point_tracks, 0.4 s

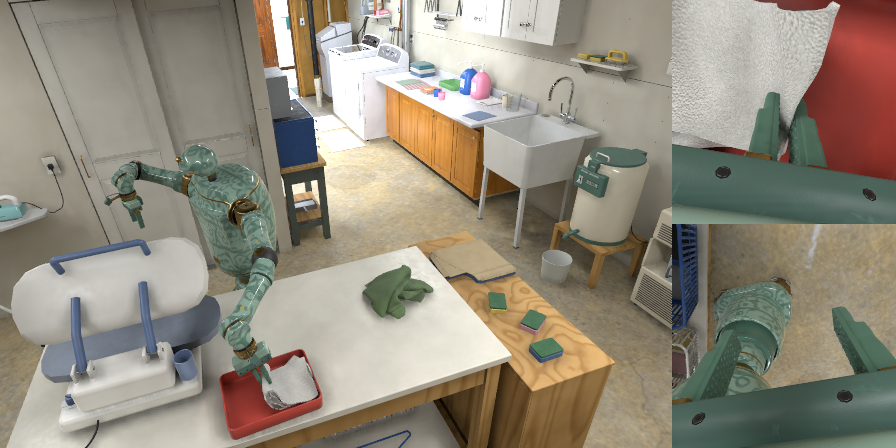R -897 -9 1947, 8 85 51, -68 -33 65, 80. L -221 493 1349, 38 86 34, -88 45 -15, 10. Base. Camera 1162, -8 -86 -51
0: (128.4, 197.7, 1.885)
1: (141.3, 224.8, 1.914)
2: (132.8, 217.5, 1.980)
10: (247.3, 351.4, 1.307)
11: (260.4, 382.6, 1.346)
12: (268.9, 377.8, 1.351)
base: (0.000, 0.000, 0.000)

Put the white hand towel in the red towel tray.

0: (128.5, 197.6, 1.885)
1: (141.4, 224.8, 1.914)
2: (132.9, 217.5, 1.980)
10: (240.6, 354.9, 1.307)
11: (253.2, 386.5, 1.345)
12: (260.8, 382.4, 1.349)
